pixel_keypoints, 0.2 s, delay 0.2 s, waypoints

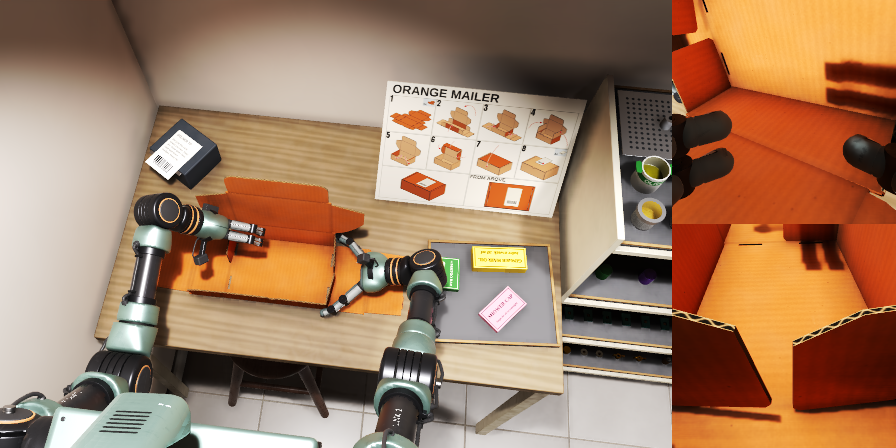R -19 111 1464, -90 6 42, 13 -91 39, 126, tips 0 -91 135, 12 89 137, -12 90 136. L -188 28 1415, 64 22 74, -74 -5 67, 60, tips 0 42 136, 12 -36 136, -12 -35 136. Base. Camera 1398, 0 -42 -91

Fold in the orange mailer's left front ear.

R540570500486619500495527500t500501501i500500500m500501500 L359500479393517478415520480t500498499i500501500m500500500 B500500500
